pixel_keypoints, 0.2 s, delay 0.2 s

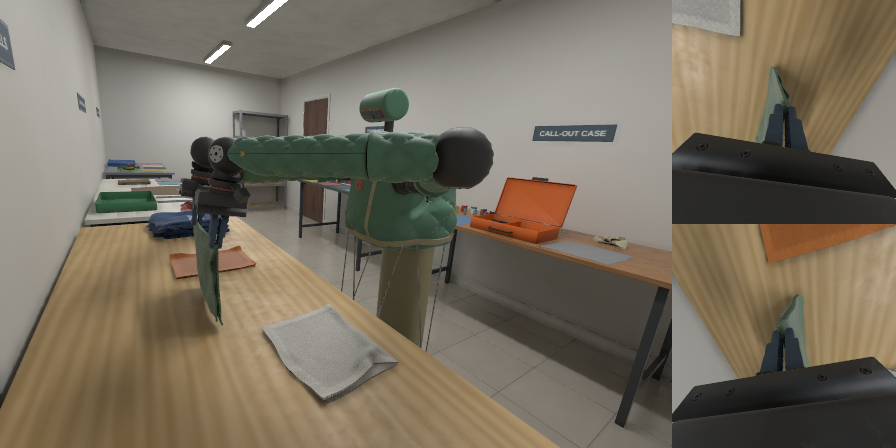R -421 -9 948, -21 97 14, 81 9 58, 5. L -289 46 753, -20 97 14, -81 -8 -58, 5. Base. Camera 1264, 6 -97 -24

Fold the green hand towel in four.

R370436504361493508367494502 L390454504379526509387526503 B500500500
